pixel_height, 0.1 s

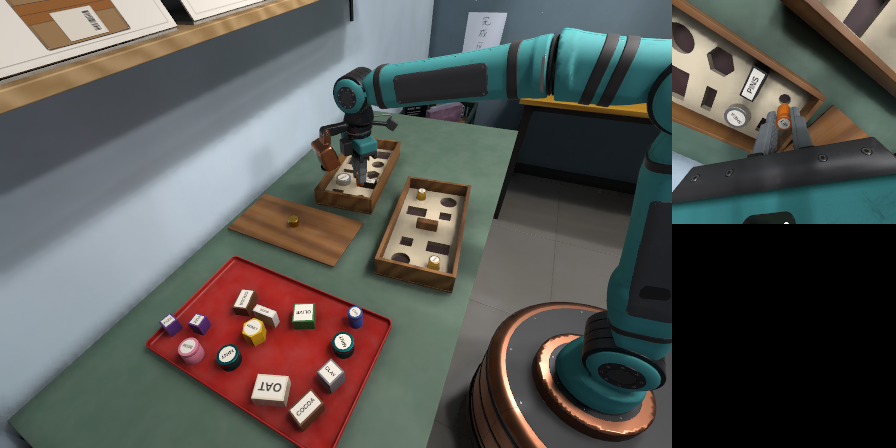R 27 494 746, 0 100 0, 40 0 -92, 19. Base. Camera 584, -5 66 75, 100 7 0

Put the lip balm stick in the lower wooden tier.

R359178080500500500482 B500500500
